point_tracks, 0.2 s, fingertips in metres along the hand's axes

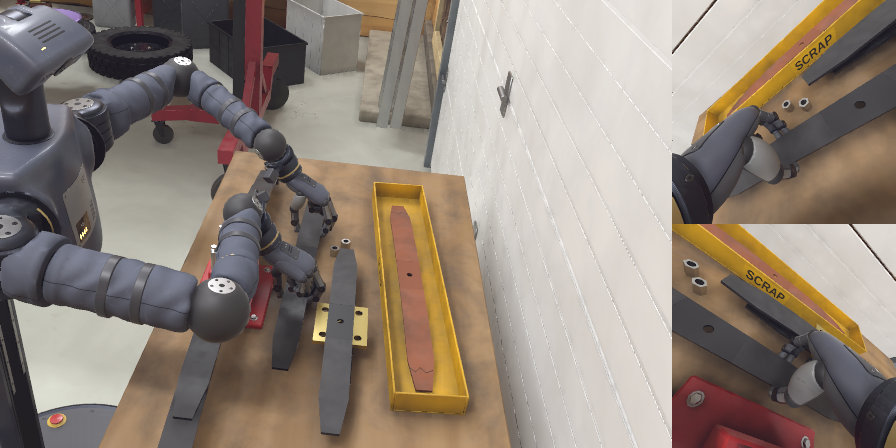R -81 142 1391, -6 83 56, 99 11 -5, 45, tips 15 16 125, 24 76 126, 7 76 125, -10 40 64, -21 39 58. L -58 11 1603, -7 86 50, -99 -11 4, 45, tips 15 -16 124, 24 -76 125, 6 -76 125, -10 -40 64, -21 -39 58. Base. Camera 892, 8 -84 -53
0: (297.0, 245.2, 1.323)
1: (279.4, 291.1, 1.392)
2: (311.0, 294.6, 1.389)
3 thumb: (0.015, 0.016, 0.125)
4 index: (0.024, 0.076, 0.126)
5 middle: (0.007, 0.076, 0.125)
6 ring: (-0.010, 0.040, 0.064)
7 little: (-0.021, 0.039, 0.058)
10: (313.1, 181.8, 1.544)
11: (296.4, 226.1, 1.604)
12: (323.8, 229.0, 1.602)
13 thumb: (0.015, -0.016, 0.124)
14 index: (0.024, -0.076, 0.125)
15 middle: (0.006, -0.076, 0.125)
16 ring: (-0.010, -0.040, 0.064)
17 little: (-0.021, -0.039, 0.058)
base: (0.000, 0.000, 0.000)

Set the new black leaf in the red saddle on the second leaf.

0: (297.2, 245.2, 1.323)
1: (283.4, 291.5, 1.392)
2: (307.4, 294.2, 1.389)
3 thumb: (0.018, 0.048, 0.116)
4 index: (0.023, 0.061, 0.123)
5 middle: (0.005, 0.061, 0.120)
6 ring: (-0.010, 0.040, 0.061)
7 little: (-0.020, 0.039, 0.055)
10: (313.1, 181.5, 1.543)
11: (299.8, 226.1, 1.604)
12: (320.6, 228.4, 1.602)
13 thumb: (0.018, -0.050, 0.114)
14 index: (0.022, -0.058, 0.121)
15 middle: (0.006, -0.059, 0.119)
16 ring: (-0.010, -0.040, 0.061)
17 little: (-0.020, -0.039, 0.055)
